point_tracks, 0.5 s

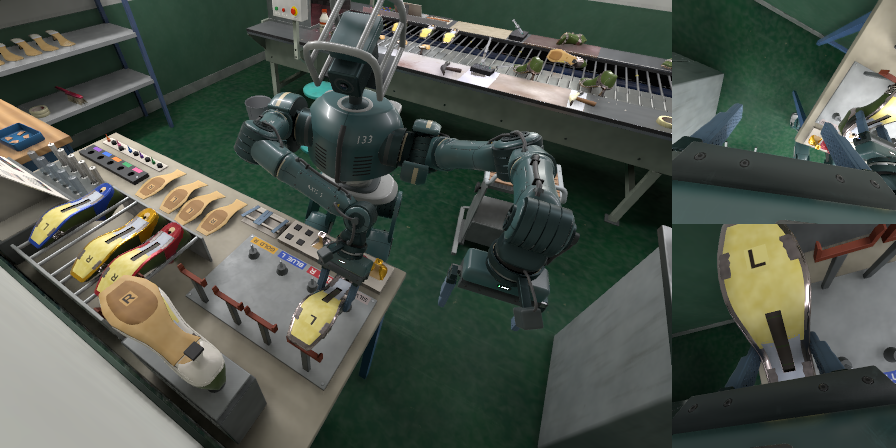R -6 172 757, -28 90 34, -85 -40 36, 63. L 243 147 551, -3 69 73, -94 -27 22, 110. Base. Camera 1620, 3 -69 -72
0: (347.5, 252.2, 0.716)
1: (347.8, 305.5, 0.742)
2: (317.7, 288.3, 0.772)
10: (507.2, 267.8, 0.464)
11: (439.5, 296.9, 0.565)
12: (518.7, 322.3, 0.536)
base: (0.000, 0.000, 0.000)

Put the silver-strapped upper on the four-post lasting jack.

0: (347.6, 256.4, 0.727)
1: (345.7, 307.3, 0.756)
2: (320.3, 292.4, 0.782)
10: (507.2, 267.1, 0.464)
11: (439.5, 296.4, 0.565)
12: (518.8, 321.8, 0.536)
